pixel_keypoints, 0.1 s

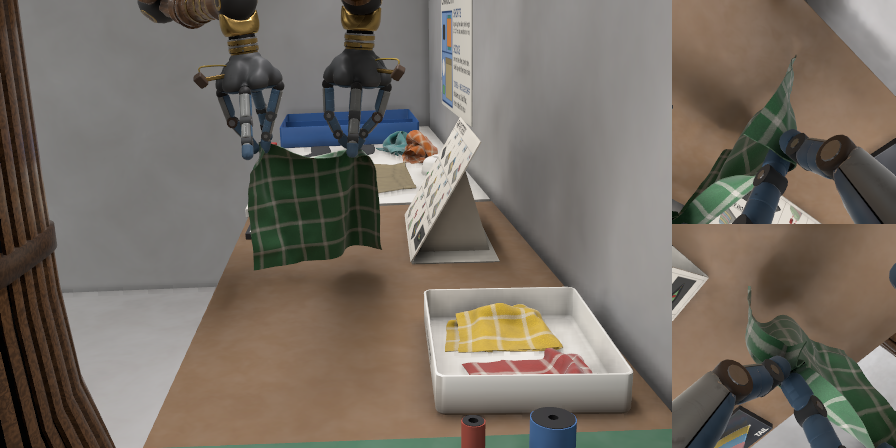R 36 -168 1541, -5 96 26, -100 -6 3, 0, tips 0 -6 179, 116 0 177, -2 12 179, -115 0 177. L -156 -162 1550, 13 96 26, -99 11 10, 0, tips 0 9 181, 127 0 173, -3 -9 183, -116 0 177. Base. Camera 522, -4 -97 -26

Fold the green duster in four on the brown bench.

R519292497521383497512382497t500526481i500500500m502465474r500500500 L412297497417387497426385497t500471480i503500498m503544469r500500500 B500500500
